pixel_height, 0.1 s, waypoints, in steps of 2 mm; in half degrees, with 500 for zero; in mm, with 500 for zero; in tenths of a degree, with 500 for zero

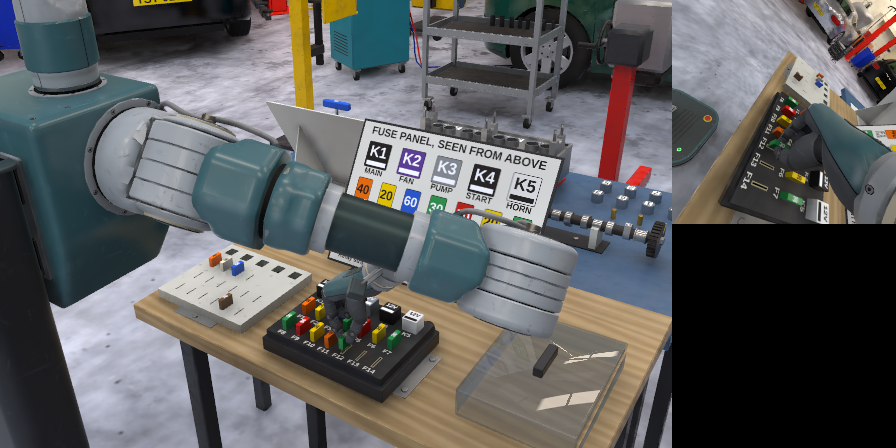R -12 684 910, -2 100 1, -79 -2 61, 0, tips 16 38 124, 17 55 126, 7 45 64, -10 42 57, -22 42 52. Base. Camera 1610, -2 47 88, 100 4 0

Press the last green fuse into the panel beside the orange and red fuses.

R346340457500500500500t505535482i507465479m500500499r500501499l500500499 B500500499
